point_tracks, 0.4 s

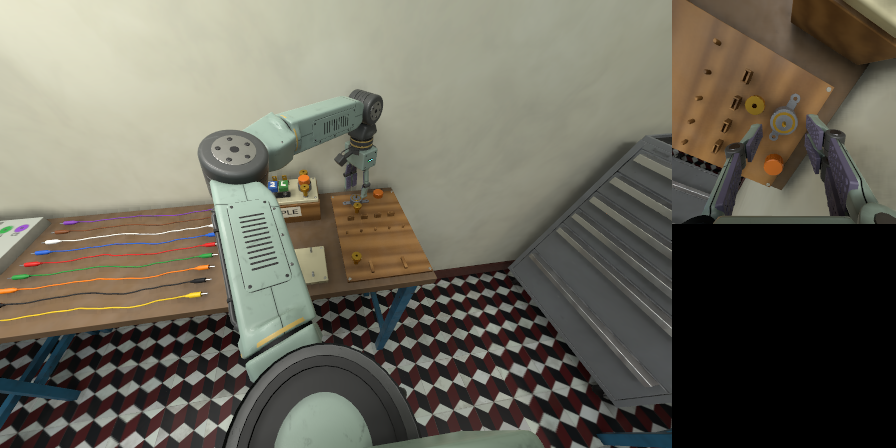R 69 -118 729, 0 68 73, -59 -59 55, 54. Base. Head -7 47. Camera 516, 0 -68 -73
0: (359.3, 153.0, 0.641)
1: (363.8, 192.5, 0.708)
2: (349.1, 181.0, 0.749)
base: (0.000, 0.000, 0.000)
head: (-0.119, 0.819)

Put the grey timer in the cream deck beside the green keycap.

0: (358.4, 162.8, 0.665)
1: (362.9, 200.2, 0.732)
2: (348.7, 188.7, 0.773)
head: (-0.119, 0.817)
